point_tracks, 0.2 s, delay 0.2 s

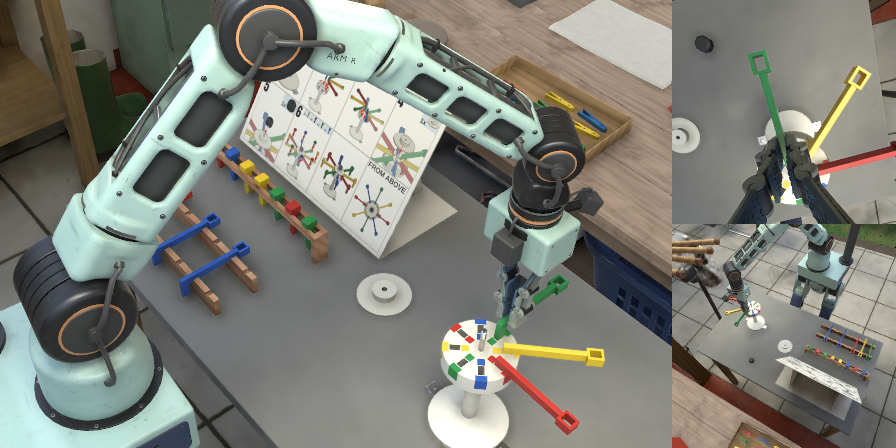R 231 113 1220, -1 71 71, 64 55 -54, 6. Base. Camera 1152, 0 -70 -71
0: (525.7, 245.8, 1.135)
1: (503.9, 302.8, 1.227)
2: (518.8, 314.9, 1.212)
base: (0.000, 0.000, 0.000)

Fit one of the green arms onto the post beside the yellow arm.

0: (523.4, 255.7, 1.147)
1: (503.9, 312.9, 1.237)
2: (515.1, 322.0, 1.227)
